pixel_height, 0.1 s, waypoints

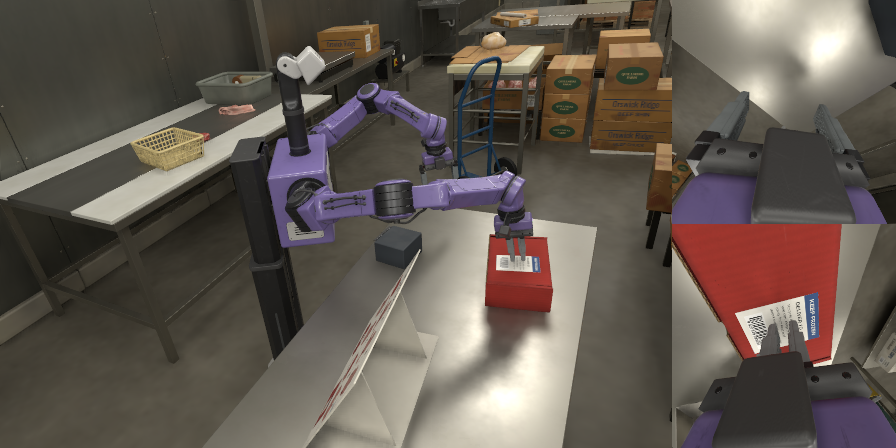R 418 778 1104, 17 98 -6, 94 -18 -31, 16. L 278 721 1486, 10 99 0, -99 10 -6, 94. Base. Camera 883, -6 49 87, 99 12 0

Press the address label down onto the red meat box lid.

R509257094500500500500 L440184162500500499500 B500500500
